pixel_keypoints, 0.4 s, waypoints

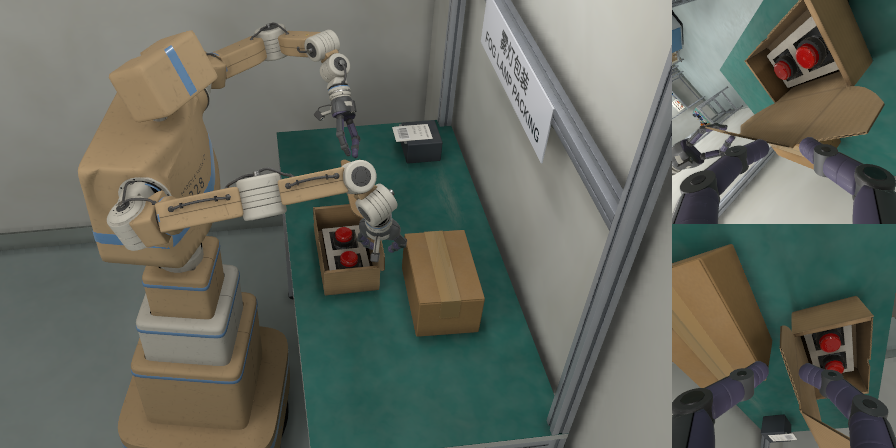R 110 54 1824, 11 40 91, -98 -13 17, 26, tips 0 -22 146, 0 21 147. L 40 -194 2064, 18 97 -14, 45 5 89, 26, tips 0 22 146, 0 -21 147. Base. Camera 2340, -1 -72 -69

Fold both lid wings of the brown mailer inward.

R542502500555535500533531500t500501500i500500500 L511321492525384510510390514t500500500i500500500 B500500500
